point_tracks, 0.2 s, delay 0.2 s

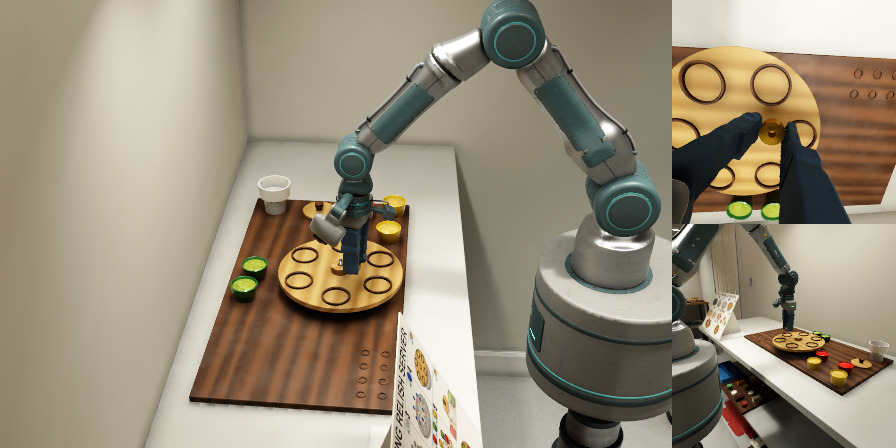R 32 88 1837, -2 88 47, -35 44 -83, 29. Base. Camera 2026, 0 -85 -53
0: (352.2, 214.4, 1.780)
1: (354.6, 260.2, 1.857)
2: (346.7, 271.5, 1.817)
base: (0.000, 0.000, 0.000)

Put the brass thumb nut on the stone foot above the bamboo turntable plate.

0: (339.1, 202.1, 1.827)
1: (339.3, 250.2, 1.893)
2: (337.9, 254.9, 1.876)
